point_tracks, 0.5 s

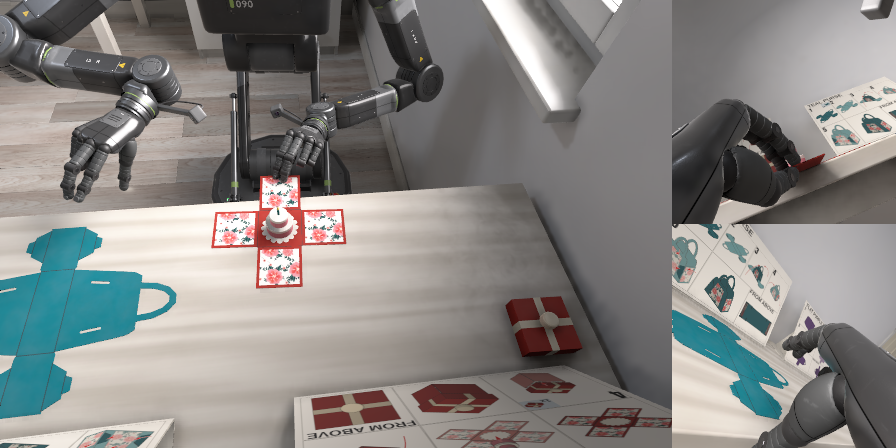R -402 -61 703, -36 90 25, -16 20 -97, 96, tips 15 -13 123, 24 106 124, 6 106 126, -10 40 66, -22 39 60. L -108 -96 813, -35 90 -24, -7 23 97, 0, tips 15 -39 123, 23 -50 124, 6 -52 125, -9 -40 61, -21 -40 55. Base. Camera 638, 6 -55 -83
0: (116.2, 120.3, 0.673)
1: (122.8, 183.9, 0.759)
2: (74.0, 192.0, 0.647)
3: (0.015, -0.013, 0.123)
4: (0.024, 0.106, 0.124)
5: (0.006, 0.106, 0.126)
6: (-0.010, 0.040, 0.066)
7: (-0.022, 0.039, 0.060)
10: (302.7, 123.6, 0.842)
11: (280.6, 176.5, 0.822)
12: (280.0, 173.0, 0.803)
13: (0.015, -0.039, 0.123)
14: (0.023, -0.050, 0.124)
15: (0.006, -0.052, 0.125)
16: (-0.009, -0.040, 0.061)
17: (-0.021, -0.040, 0.055)
base: (0.000, 0.000, 0.000)

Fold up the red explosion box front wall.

0: (113.8, 121.8, 0.694)
1: (125.5, 190.0, 0.768)
2: (62.4, 186.0, 0.662)
5: (0.006, 0.105, 0.126)
6: (-0.010, 0.040, 0.065)
10: (292.6, 102.8, 0.782)
11: (270.7, 162.1, 0.801)
12: (270.1, 161.8, 0.781)
13: (0.017, -0.052, 0.118)
14: (0.022, -0.046, 0.122)
15: (0.005, -0.042, 0.120)
16: (-0.010, -0.041, 0.057)
17: (-0.021, -0.040, 0.052)
